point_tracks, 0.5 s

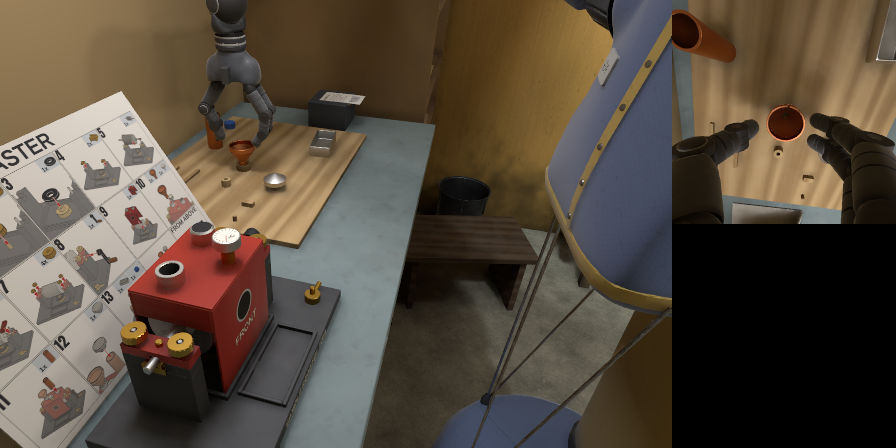R -212 -199 1019, -3 83 55, 99 11 -13, 65, tips 0 -44 176, 15 43 178, -15 43 178. Camera 1293, 3 -84 -55
0: (233.1, 77.2, 0.953)
1: (219.9, 130.6, 1.024)
2: (257.0, 134.1, 1.013)
3: (0.000, -0.044, 0.176)
4: (0.015, 0.043, 0.178)
5: (-0.015, 0.043, 0.178)

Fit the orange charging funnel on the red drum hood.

0: (234.6, 86.7, 0.963)
1: (221.3, 138.9, 1.035)
2: (258.3, 142.5, 1.024)
3: (0.000, -0.045, 0.177)
4: (0.015, 0.042, 0.178)
